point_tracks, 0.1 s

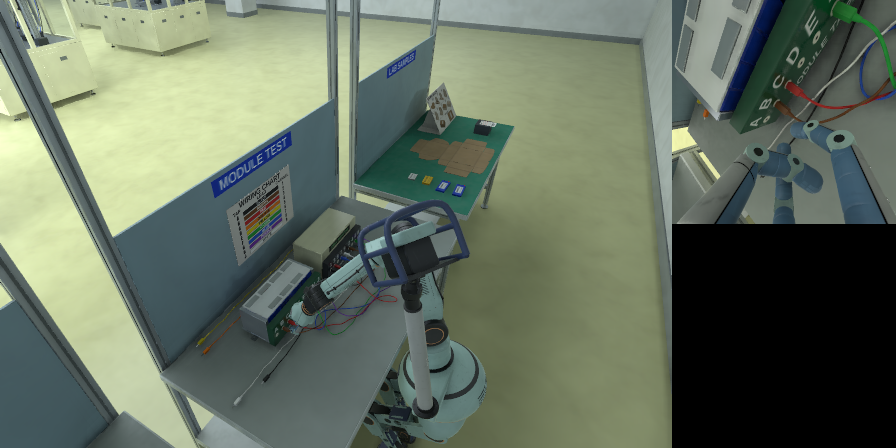R -162 381 1522, -43 54 72, 77 64 -2, 26, tips 0 28 103, 15 8 146, -15 9 147. Base. Camera 1350, -1 -79 -61
0: (304.5, 310.6, 1.436)
1: (288.0, 318.8, 1.523)
2: (297.3, 326.7, 1.522)
3: (0.000, 0.028, 0.103)
4: (0.015, 0.008, 0.146)
5: (-0.015, 0.009, 0.147)
base: (0.000, 0.000, 0.000)

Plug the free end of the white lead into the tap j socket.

0: (304.5, 310.7, 1.436)
1: (288.0, 318.9, 1.523)
2: (297.2, 326.7, 1.522)
3: (0.000, 0.028, 0.102)
base: (0.004, 0.034, 0.000)
